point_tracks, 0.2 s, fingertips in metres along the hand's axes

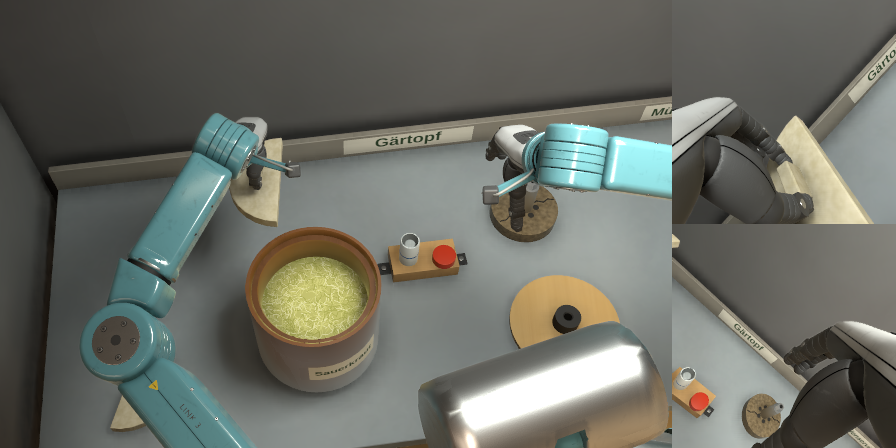R 231 -50 1076, 2 54 84, -14 -83 54, 96, tips 15 -12 123, 21 106 124, 4 106 125. L -123 -84 1244, 2 54 84, -1 84 -54, 18, tips 15 -24 124, 15 -69 125, 6 -45 63. Base. Camera 1267, -2 -54 -84
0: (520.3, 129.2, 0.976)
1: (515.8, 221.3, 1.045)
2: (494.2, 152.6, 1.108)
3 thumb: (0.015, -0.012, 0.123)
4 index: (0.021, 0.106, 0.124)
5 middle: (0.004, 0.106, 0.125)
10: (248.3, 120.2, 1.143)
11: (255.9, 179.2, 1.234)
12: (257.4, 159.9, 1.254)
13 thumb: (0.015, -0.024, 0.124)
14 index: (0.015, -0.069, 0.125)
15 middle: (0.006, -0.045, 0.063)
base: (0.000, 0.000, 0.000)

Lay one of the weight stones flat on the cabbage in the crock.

0: (520.5, 129.4, 0.975)
1: (516.1, 221.4, 1.045)
2: (494.4, 152.6, 1.107)
10: (254.9, 129.0, 1.128)
11: (261.5, 184.1, 1.224)
12: (264.6, 172.8, 1.235)
13 thumb: (0.017, -0.049, 0.116)
14 index: (0.019, -0.045, 0.117)
